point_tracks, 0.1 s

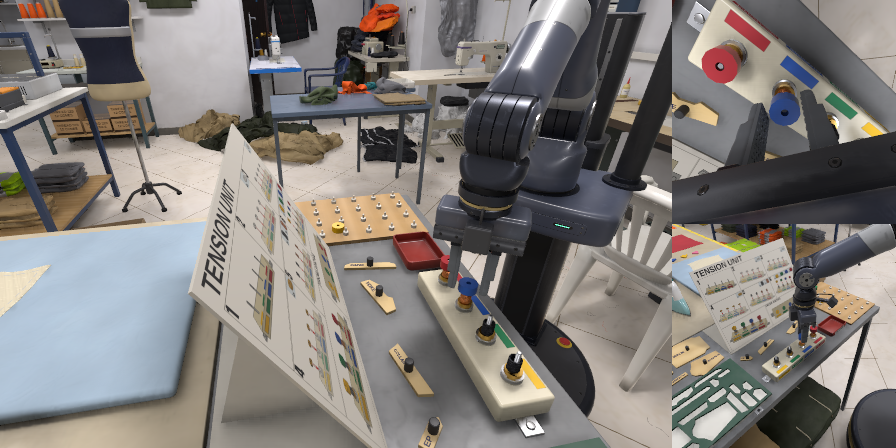R 191 83 533, 2 86 50, 91 20 -37, 33. Base. Camera 419, -2 -87 -50
0: (483.1, 206.6, 0.473)
1: (449.1, 275.9, 0.543)
2: (487.1, 285.2, 0.523)
base: (0.000, 0.000, 0.000)

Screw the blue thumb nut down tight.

0: (483.0, 206.5, 0.473)
1: (448.7, 278.0, 0.538)
2: (486.9, 282.9, 0.527)
